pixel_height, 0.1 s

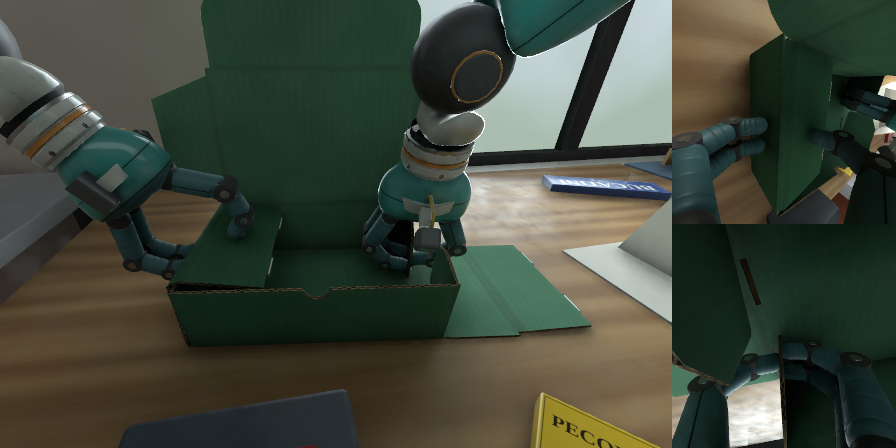R 86 234 316, -2 97 25, -99 -5 11, 0, tips 0 -11 128, 12 4 129, -12 4 129. L -127 187 275, 55 82 18, 83 -56 3, 42, tips 0 34 132, 12 -24 130, -12 -26 130. Base. Head -7 29. Camera 246, 0 49 87, 100 0 0

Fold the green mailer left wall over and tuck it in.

R403267005499500500500t500507497i500493496m500495498 L218252055500501503484t500497499i500501500m500504499
